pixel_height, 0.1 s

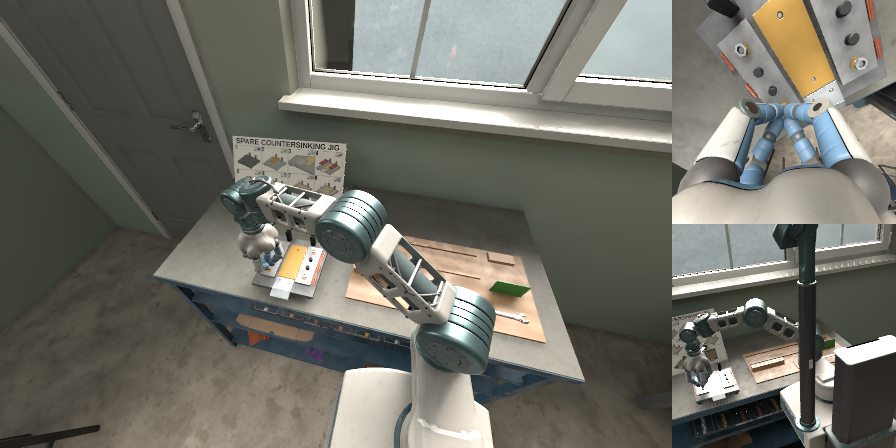R -213 643 426, 0 100 0, -4 0 -100, 6, tips 0 -12 158, 13 0 158, 0 13 158, -13 0 158. Base. Camera 728, 0 74 67, 100 0 0

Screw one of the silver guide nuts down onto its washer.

R266261082500485500499t500500500i499500500m500499500r501500500 B500500500
